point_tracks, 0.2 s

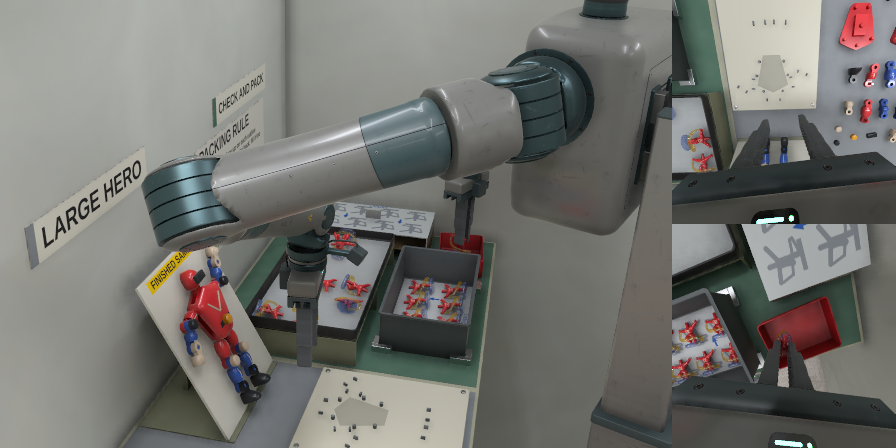R 309 34 1916, -2 91 41, 65 -30 70, 13. L -49 216 1347, -2 91 42, -11 41 -90, 54. Base. Camera 907, 2 -91 -41
0: (465.2, 191.6, 1.867)
1: (457.2, 239.0, 1.905)
2: (464.5, 234.8, 1.928)
10: (306.6, 287.2, 1.297)
11: (303.2, 360.2, 1.314)
12: (309.6, 336.3, 1.380)
base: (0.000, 0.000, 0.000)

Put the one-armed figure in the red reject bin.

0: (465.3, 192.9, 1.868)
1: (457.6, 240.1, 1.907)
2: (464.2, 236.2, 1.928)
10: (306.7, 287.0, 1.297)
11: (303.1, 360.0, 1.313)
12: (309.4, 336.2, 1.380)
